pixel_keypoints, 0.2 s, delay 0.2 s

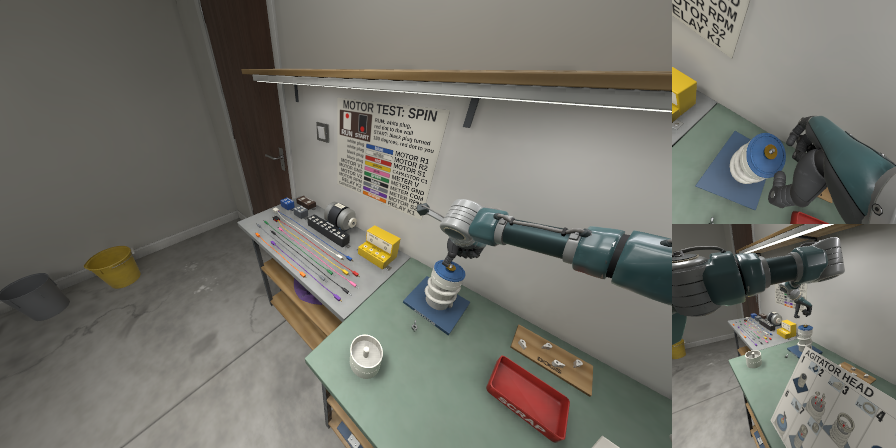R 344 105 661, 1 82 58, 76 -38 53, 26, tips 16 18 106, 16 75 108, 6 44 74, -10 40 66, -22 39 60. Base. Head 0 35. Camera 709, 0 -82 -58

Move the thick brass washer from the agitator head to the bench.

R629509554614559551618550546t500500500i500500500m500500500r500500499l500500499 B500500500
